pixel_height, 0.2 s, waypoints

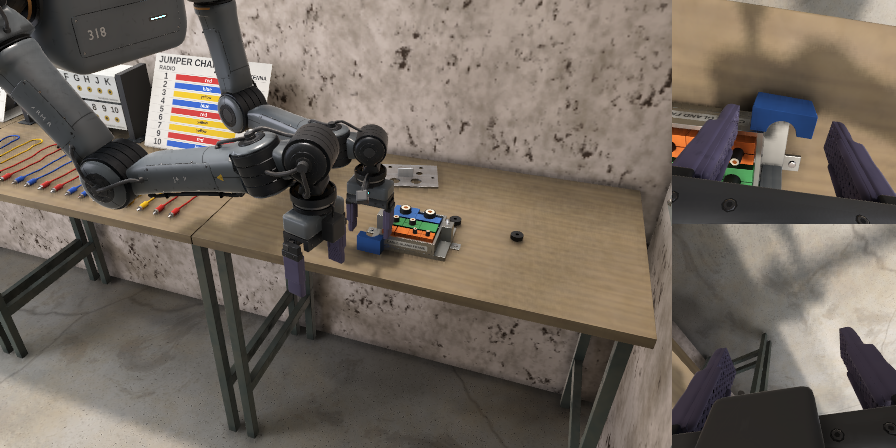R -44 556 718, 0 100 0, -59 0 -81, 94. L 60 711 1073, 0 100 0, -91 0 42, 75. Base. Camera 775, -1 55 84, 100 3 0

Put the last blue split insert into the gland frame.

R317269220 L369229058500500500500 B500500500
